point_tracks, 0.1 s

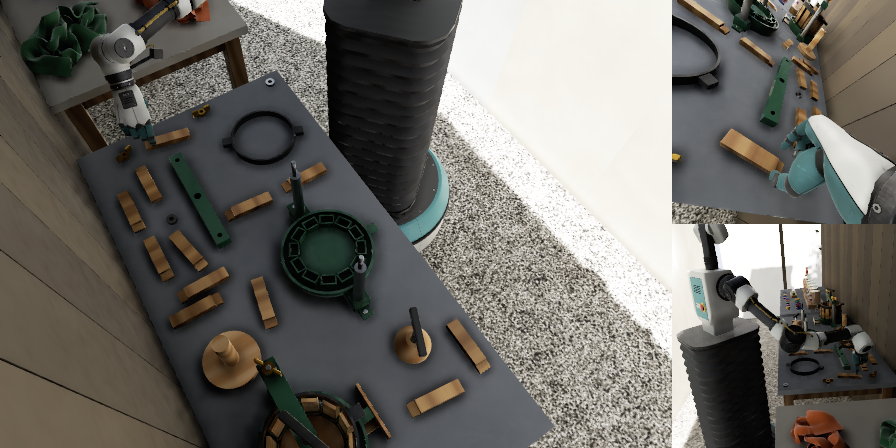R -482 -234 1344, 1 48 88, 35 82 -46, 22, tips 15 21 124, 15 72 125, 6 44 74, -10 40 66, -21 39 60. Base. Camera 1104, -1 -48 -87
0: (133.5, 101.2, 1.238)
1: (148.5, 127.0, 1.353)
2: (151.4, 138.9, 1.334)
3: (0.015, 0.021, 0.124)
4: (0.015, 0.072, 0.125)
5: (0.006, 0.044, 0.074)
6: (-0.010, 0.040, 0.066)
7: (-0.021, 0.039, 0.060)
base: (0.000, 0.000, 0.000)

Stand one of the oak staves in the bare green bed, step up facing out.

0: (135.9, 105.7, 1.253)
1: (150.1, 130.9, 1.367)
2: (153.1, 142.7, 1.348)
3: (0.015, 0.021, 0.125)
4: (0.014, 0.073, 0.125)
